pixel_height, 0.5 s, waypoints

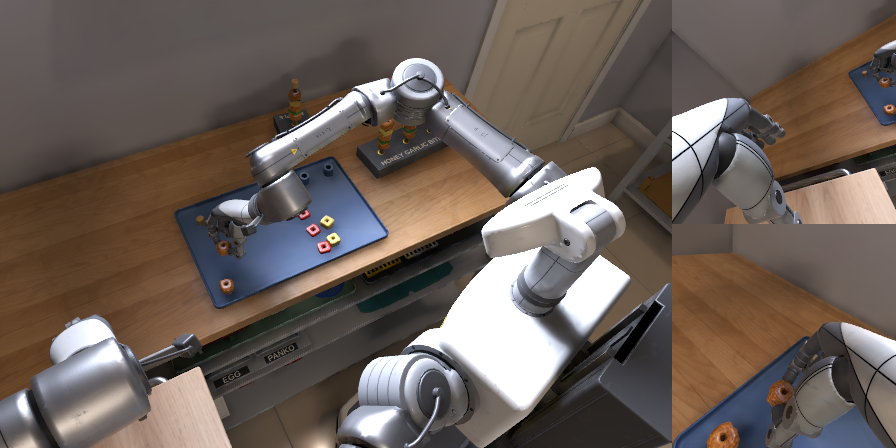R -185 899 586, -22 94 -26, -77 0 63, 14, tips 16 29 122, 18 71 123, 7 47 74, -11 44 66. L -240 643 223, 0 100 0, 69 0 -72, 104, tips 9 10 133, 25 -112 135, 6 -113 135, -11 -113 131. Camera 967, 5 80 59, 100 -6 0

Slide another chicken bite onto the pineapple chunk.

R266207115499506500486t500504499i500497499m500501498r500501498 L119370324500500500500
